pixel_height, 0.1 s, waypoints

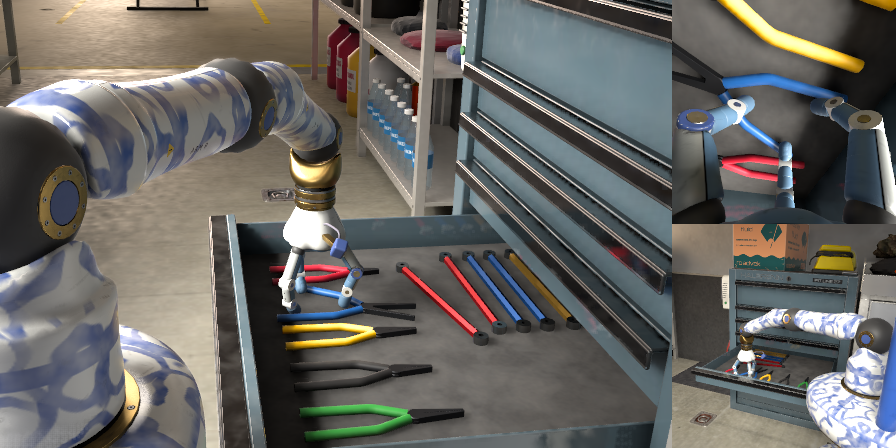R -22 557 1117, 0 100 0, -99 0 11, 71, tips 0 -46 147, 35 22 146, -37 23 146. Camera 574, 1 36 93, 100 -2 0

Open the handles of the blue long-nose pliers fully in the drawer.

R313291024500498500511t500500500i508503501m494502500
